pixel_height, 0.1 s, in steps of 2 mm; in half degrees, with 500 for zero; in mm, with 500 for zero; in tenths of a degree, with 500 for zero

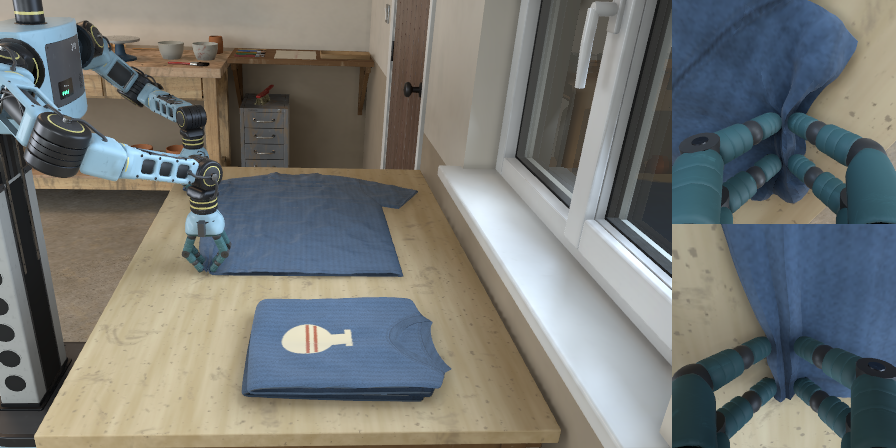R -272 656 1203, 0 100 -1, 100 0 4, 15, tips 19 -16 129, 19 15 129, -19 15 129, -19 -13 129. L -396 656 1661, 0 100 0, -82 0 -58, 4, tips 18 10 129, 19 -10 129, -19 -9 129, -19 11 129. Base. Camera 1450, 1 41 91, 100 -3 0

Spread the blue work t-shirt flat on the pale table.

R207263396500500501486t500505499i500492498m500492498r500507498 L195189396500500500504t500501501i500498501m500497501r500503502 B500500500
